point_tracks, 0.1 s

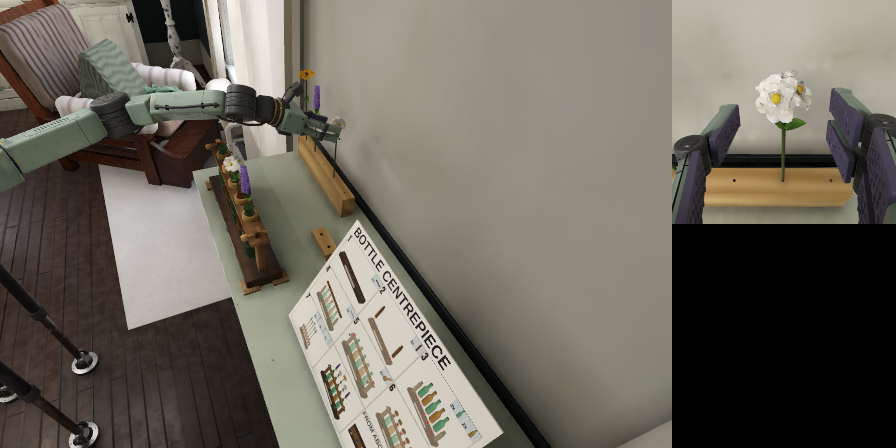R -23 -264 1017, 80 6 60, 42 66 -63, 68. Base. Camera 781, 6 -71 -70
0: (287.4, 115.0, 0.945)
1: (319.9, 117.3, 1.044)
2: (333.2, 133.4, 0.989)
base: (0.000, 0.000, 0.000)

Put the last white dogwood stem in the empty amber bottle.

0: (296.7, 113.9, 0.953)
1: (328.1, 116.0, 1.052)
2: (341.8, 132.0, 0.997)
